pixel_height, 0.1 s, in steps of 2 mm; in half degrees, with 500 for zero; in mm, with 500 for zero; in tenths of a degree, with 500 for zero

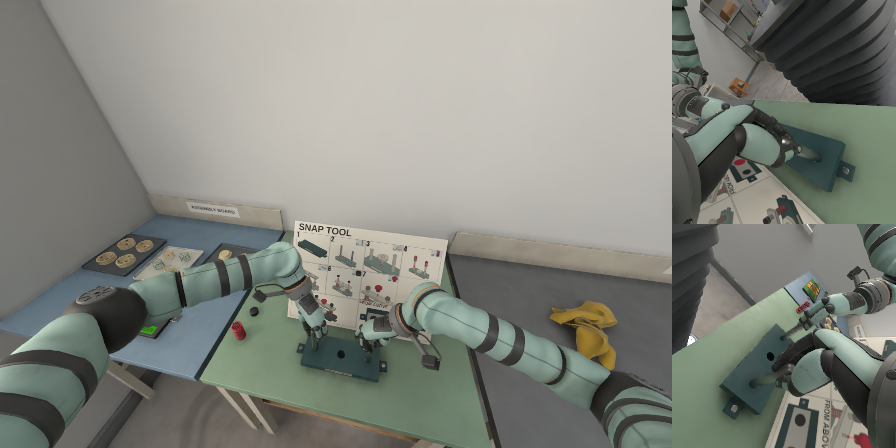R 88 554 246, 1 100 -1, -98 1 20, 3, tips 3 31 102, 19 42 103, 2 51 105. L -51 553 282, 0 100 0, -75 0 66, 0, tips 21 -33 103, 17 -53 105, 3 -39 102. Base. Camera 1455, 0 61 80, 100 -1 0

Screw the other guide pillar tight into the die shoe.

R369344451501555500497t513525489i498490495m502490496 L313332452501555500499t494473485i500524489m501500500 B500500500
